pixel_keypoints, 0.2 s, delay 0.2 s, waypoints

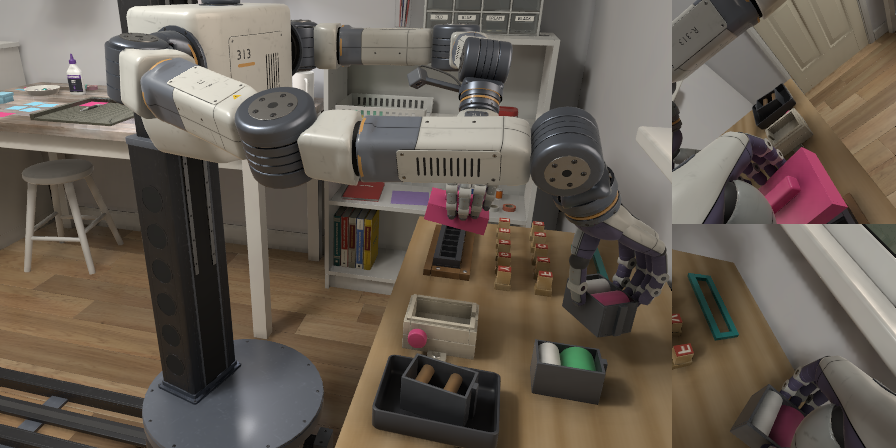R 332 85 691, 0 92 40, 95 -12 28, 42, tips 17 18 124, 20 75 125, 4 74 125, -13 73 122, -28 71 109. L 188 -36 849, -1 92 40, 27 -38 88, 62, tips 15 -11 124, 21 -87 125, 4 -87 125, -12 -86 122, -27 -83 109. Base. Camera 1218, 0 -92 -40

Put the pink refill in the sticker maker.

R698438497679584490696561509t501531491i500482496m501490497r501495499l500499500 L627348501622453493618475507t501469494i501518499m500510499r500504500l500500500 B500500500
